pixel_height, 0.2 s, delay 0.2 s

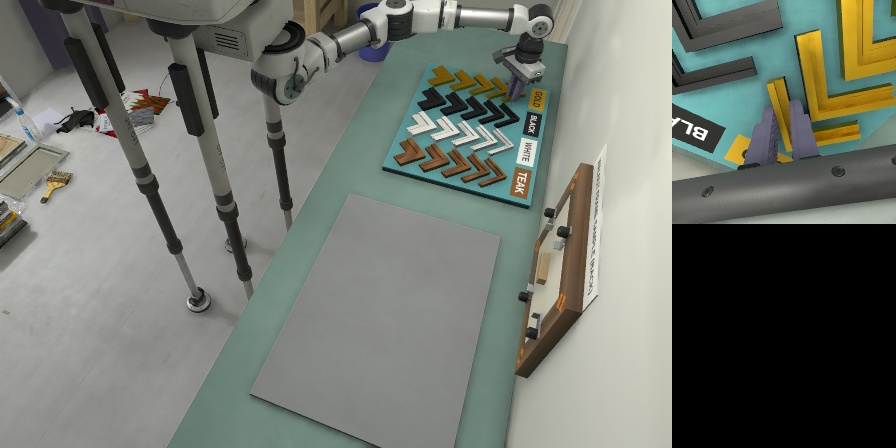R 512 866 1155, -1 100 0, -41 0 91, 13. Base. Camera 896, 0 79 62, 100 0 0

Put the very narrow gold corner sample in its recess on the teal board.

R512095027500500500515 B500500500
